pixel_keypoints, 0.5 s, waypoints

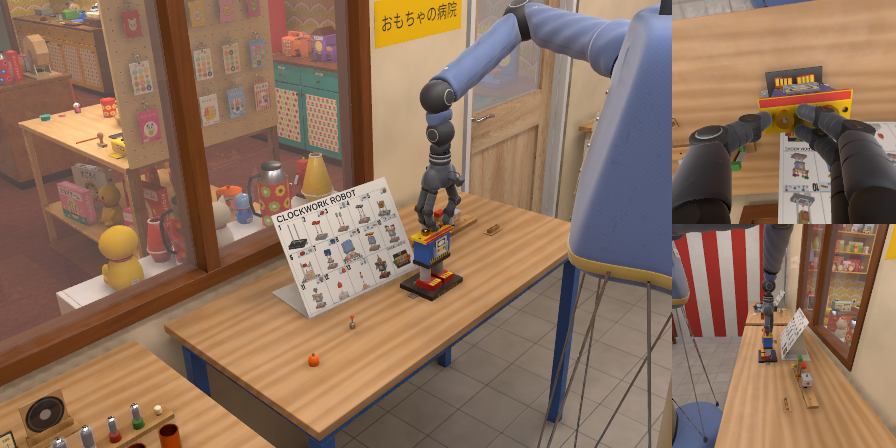R 295 -10 1884, 5 90 42, -82 28 -50, 30, tips 0 -28 176, 15 25 178, -15 26 178. Base. Camera 1000, -5 -91 -42

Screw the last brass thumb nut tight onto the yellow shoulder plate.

R602435500599487507601500492t500500500i500501500m500500500 B500500500
